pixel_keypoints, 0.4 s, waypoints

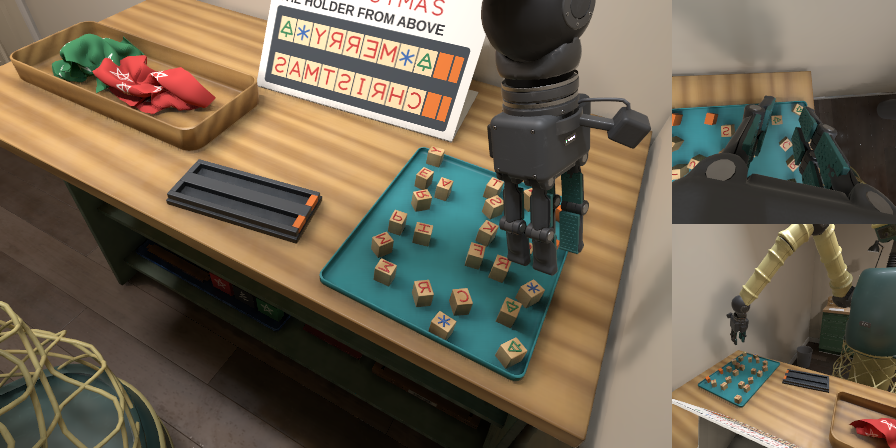R 219 18 495, 23 86 45, -78 44 -45, 35. Base. Camera 523, 1 -69 -73

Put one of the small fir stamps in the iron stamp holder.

R666458602695560601683609591 B500500500
